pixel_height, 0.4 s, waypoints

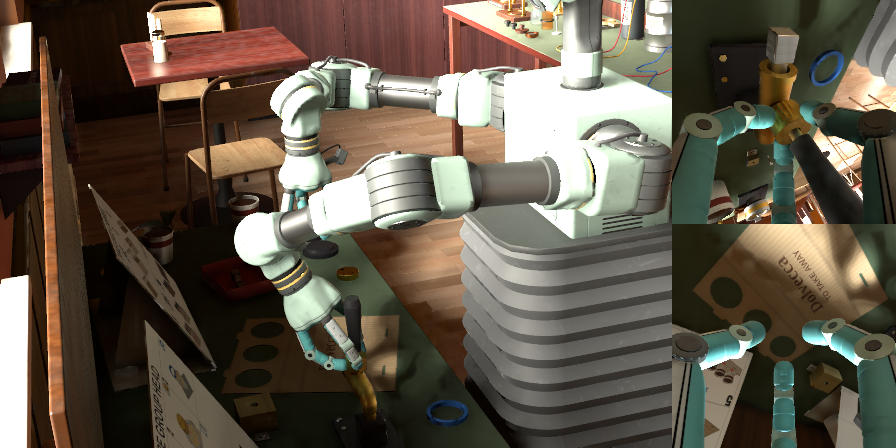R -95 722 1760, 0 100 0, 26 0 -97, 36, tips 0 -26 146, 22 13 147, -22 13 146. L -33 830 1484, 50 87 -6, 54 -25 80, 25, tips 0 23 145, 13 -9 144, -20 -12 146. Base. Camera 952, -3 37 93, 100 7 0

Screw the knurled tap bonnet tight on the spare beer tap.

R309230230500500500499t500500500i500500500m500500500 L351355124500569500486t499484492i488507492m519518487
